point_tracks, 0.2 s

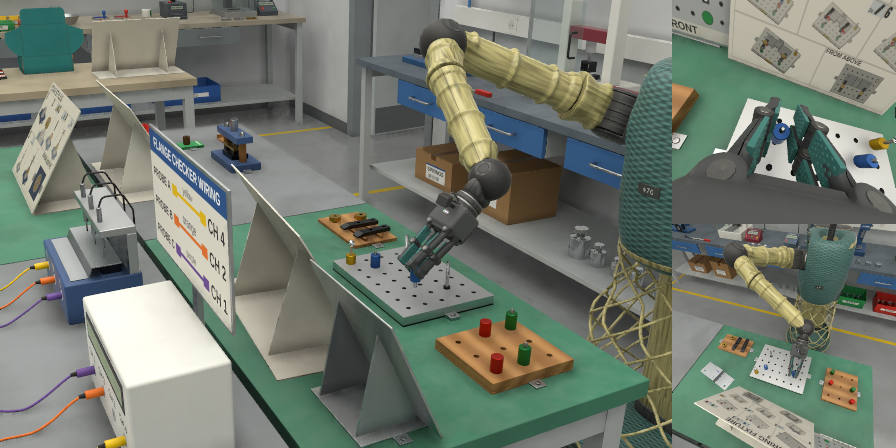R 159 78 1597, -67 73 -9, -46 -32 83, 20. Camera 753, 1 -93 -37
0: (453.0, 218.3, 1.608)
1: (419.2, 265.4, 1.580)
2: (408.4, 258.3, 1.614)

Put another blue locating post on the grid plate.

0: (452.8, 223.8, 1.613)
1: (416.2, 268.9, 1.594)
2: (410.9, 265.3, 1.611)
